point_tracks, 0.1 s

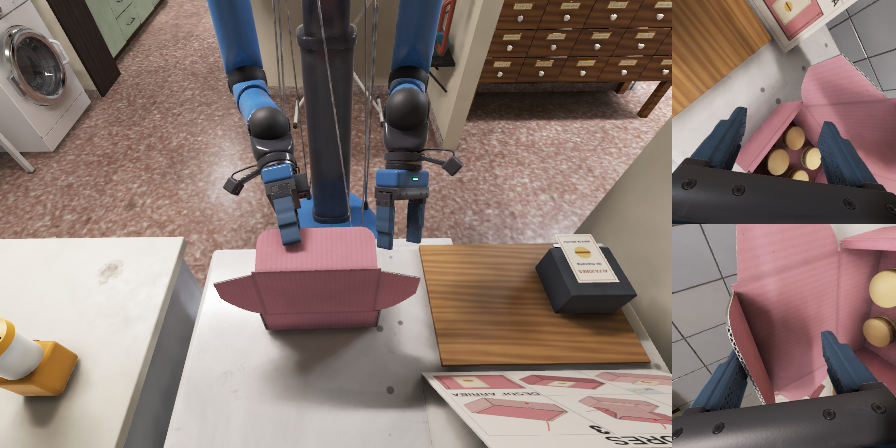R -70 31 589, 24 93 -27, 0 28 96, 76. L 115 27 639, -2 99 15, -73 9 -68, 75. Base. Camera 673, -1 -63 -77
0: (278.9, 177.0, 0.622)
1: (289.4, 234.7, 0.543)
2: (295.9, 247.9, 0.635)
10: (402.4, 170.5, 0.620)
11: (382.2, 241.2, 0.606)
12: (414.3, 234.9, 0.671)
base: (0.000, 0.000, 0.000)

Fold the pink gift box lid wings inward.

0: (278.8, 189.0, 0.640)
1: (289.0, 247.3, 0.563)
2: (295.4, 257.5, 0.655)
10: (402.2, 170.8, 0.619)
11: (382.0, 241.6, 0.605)
12: (414.1, 235.2, 0.670)
